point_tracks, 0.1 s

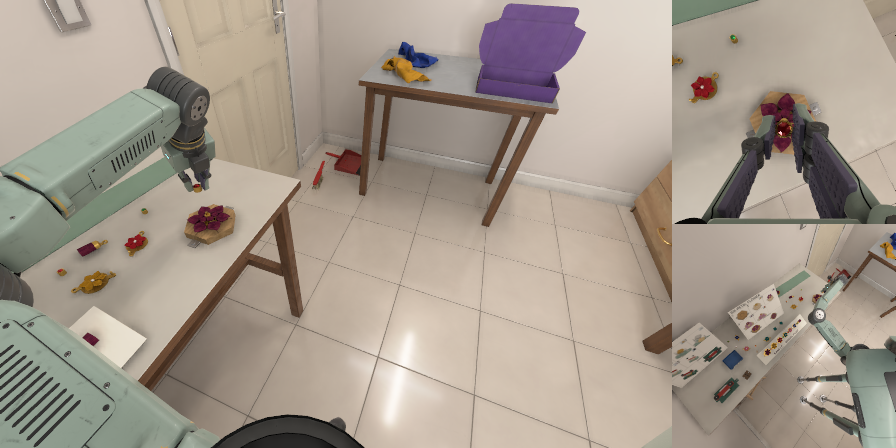R -322 -97 692, -30 43 85, 72 -49 50, 18. Base. Camera 567, 0 -71 -70
0: (187.8, 146.9, 0.590)
1: (185.9, 184.2, 0.683)
2: (201.7, 177.2, 0.701)
base: (0.000, 0.000, 0.000)

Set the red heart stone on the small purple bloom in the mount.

0: (191.7, 165.4, 0.620)
1: (191.6, 196.9, 0.717)
2: (205.2, 191.2, 0.732)
